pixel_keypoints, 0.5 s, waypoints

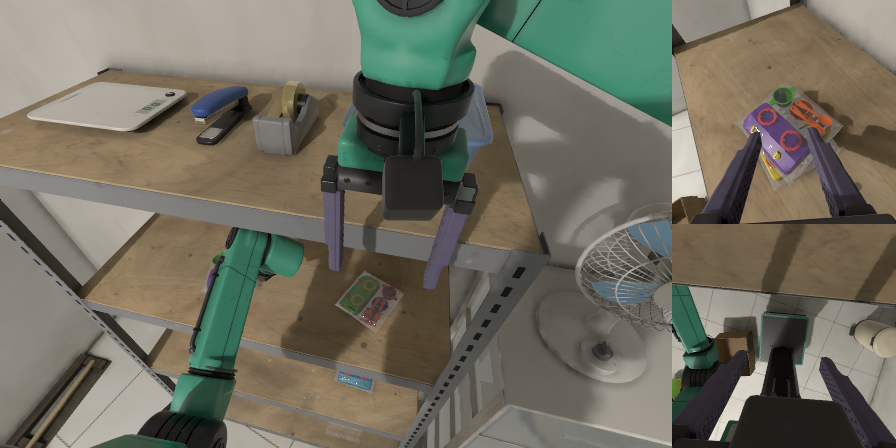R 45 40 302, 0 72 69, 97 16 -17, 80. L -224 97 724, -57 19 80, 62 -54 57, 50. Camera 656, 0 -72 -69

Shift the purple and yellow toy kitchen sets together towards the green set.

R562398502 L406552566403546559379570565
